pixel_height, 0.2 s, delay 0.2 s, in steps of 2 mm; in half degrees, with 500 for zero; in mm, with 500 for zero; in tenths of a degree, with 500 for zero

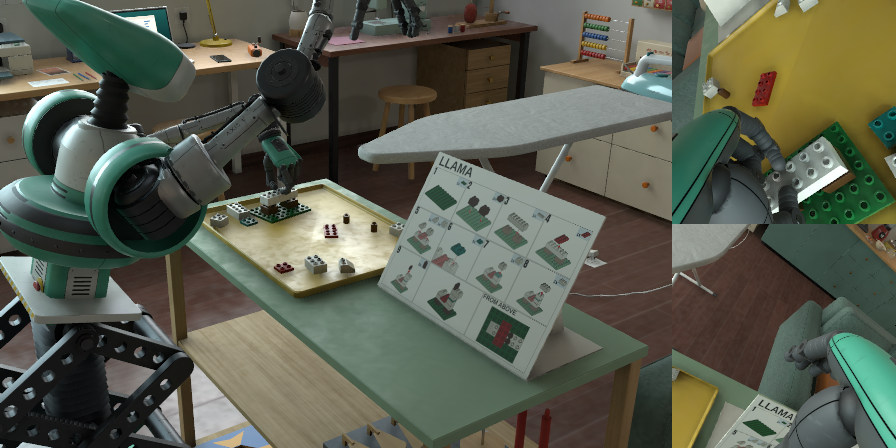R 87 272 1612, -1 100 0, 89 1 47, 96, tips 15 -12 123, 21 106 124, 4 106 125, -13 107 122, -28 104 102. L -139 722 1932, -1 100 1, -66 -2 75, 8, tips 18 -31 107, 18 -62 109, 6 -45 63, -10 -43 56, -22 -42 51. Base. Camera 1536, 0 38 92, 100 0 0

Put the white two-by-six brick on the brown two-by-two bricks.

R380031632 L279194405500500500492t500491496i502509496m500500501r500500500l501501501 B500500500
